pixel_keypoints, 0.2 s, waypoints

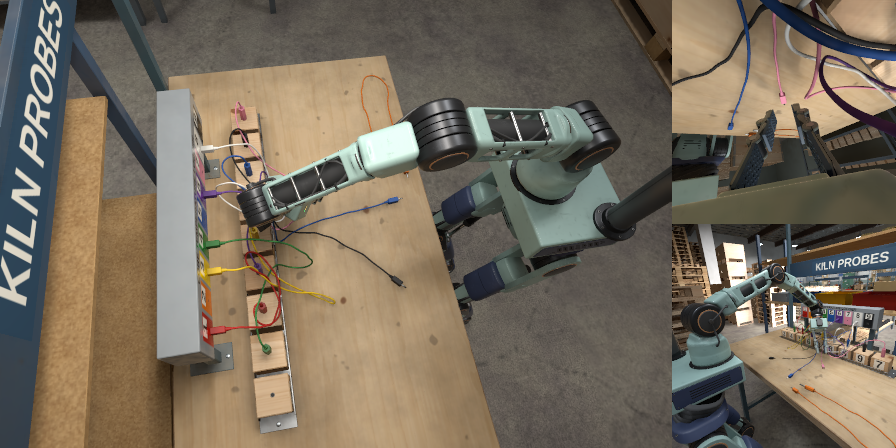R -58 -85 1057, 31 -18 93, -85 -49 19, 30. Base. Camera 1008, 4 -41 -91

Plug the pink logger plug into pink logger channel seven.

R457459510484459510468445509 B500500500
